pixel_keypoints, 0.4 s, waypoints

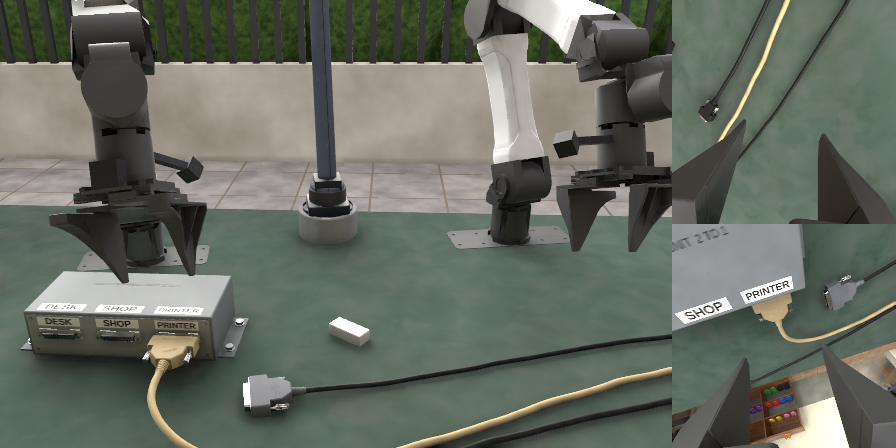R -196 49 710, 12 99 -1, 98 -12 -16, 75. L 325 22 789, 3 100 -1, -54 3 84, 75. Camera 460, -1 -92 -40

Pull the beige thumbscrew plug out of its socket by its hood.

R328448484293608506376609517
